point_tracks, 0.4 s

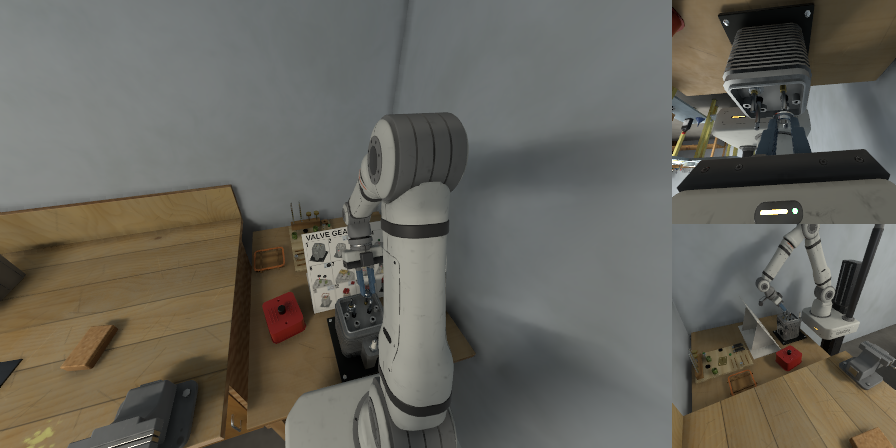R 91 189 647, 15 99 3, 97 -15 20, 18. Base. Camera 785, 0 -77 -64
0: (360.6, 247.6, 0.643)
1: (360.3, 290.0, 0.643)
2: (372.7, 287.2, 0.651)
base: (0.000, 0.000, 0.000)

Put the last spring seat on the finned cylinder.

0: (360.4, 250.7, 0.654)
1: (363.3, 291.7, 0.655)
2: (369.7, 290.2, 0.659)
